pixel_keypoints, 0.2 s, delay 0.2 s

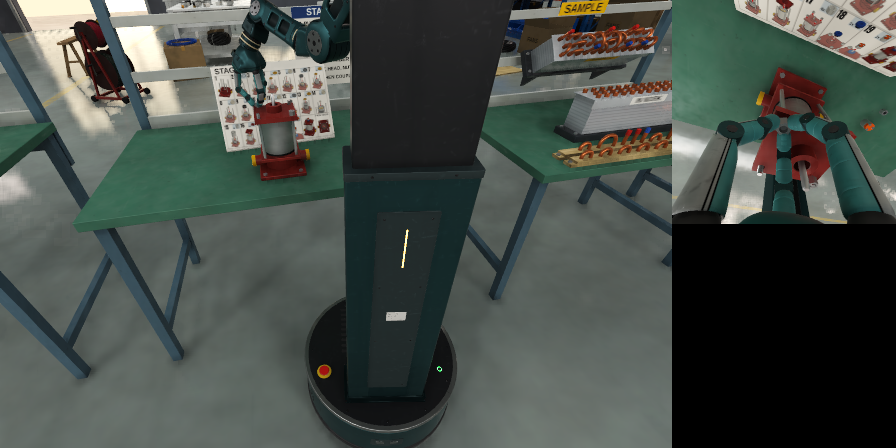R -251 -391 1060, 7 79 61, 99 -10 1, 12, tips 0 -14 153, 12 7 152, -12 7 153. Base. Camera 1328, -3 -79 -62

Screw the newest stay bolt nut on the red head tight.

R412254501418315504423316496t500511495i488493493m514491491 B500500500
